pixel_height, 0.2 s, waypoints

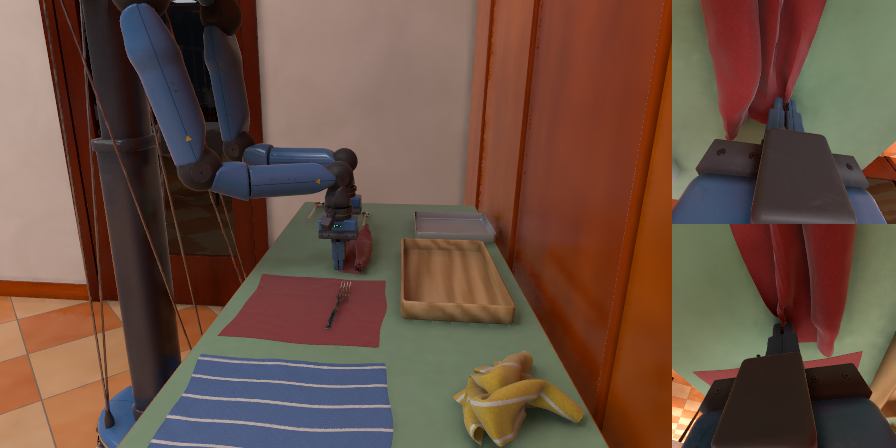R 4 455 1152, 1 100 0, 99 -1 -13, 3. L 23 455 1376, 1 100 0, -99 1 13, 7. Base. Camera 468, 0 29 96, 100 1 0

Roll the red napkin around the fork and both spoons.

R339260020500500502498 L345233020500500502501 B500500500
